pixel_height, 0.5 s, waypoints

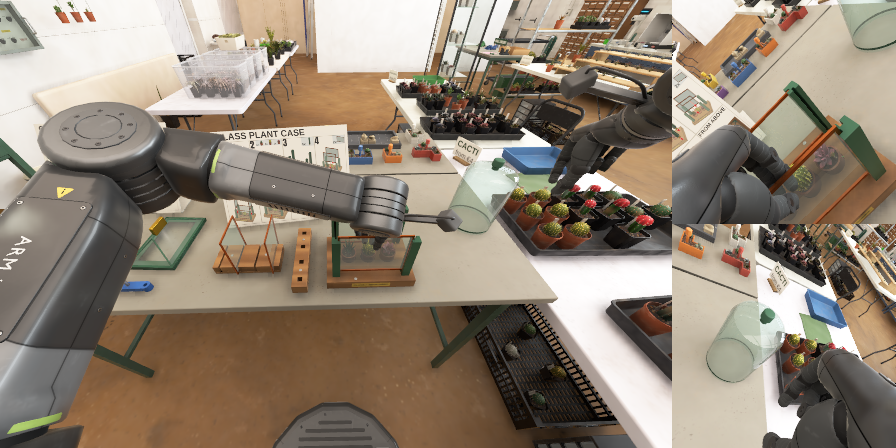R 412 235 354, 0 100 0, 47 0 88, 16, tips 15 25 124, 15 69 126, 6 43 74, -10 40 66, -22 39 60. L 92 384 335, 1 100 2, -18 3 -98, 0, tips 15 -41 124, 21 -56 125, 4 -54 125, -13 -50 121, -28 -51 110. Base. Head -1 40. Camera 535, 0 69 72, 100 0 0

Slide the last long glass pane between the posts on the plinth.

R556182300500500500501t500500500i500499500m500500500r500500500l500500500 L375247136500500500500t500501500i500499500m500499500r500499500l500499500 E500500
